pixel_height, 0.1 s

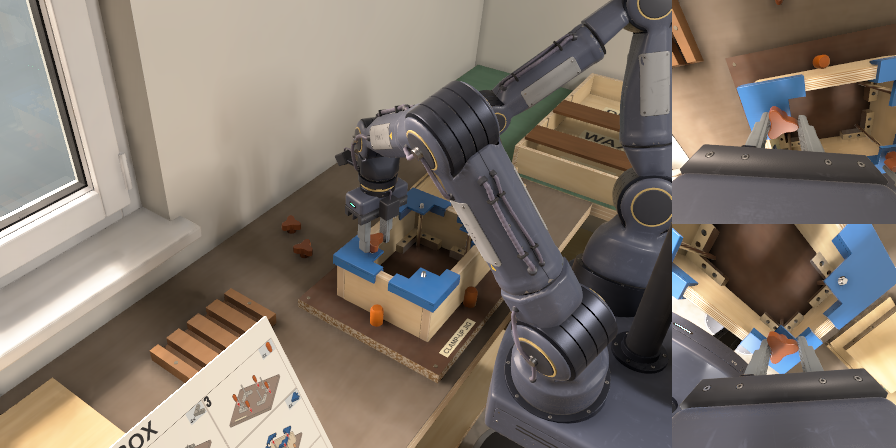R 274 765 1050, 0 100 0, -21 0 98, 39. L 77 766 970, 0 100 0, 79 0 62, 39. Base. Camera 908, 0 60 80, 100 -1 0

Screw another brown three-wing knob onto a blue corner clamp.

R471214143501551499486 L374241140500555500486 B500500500
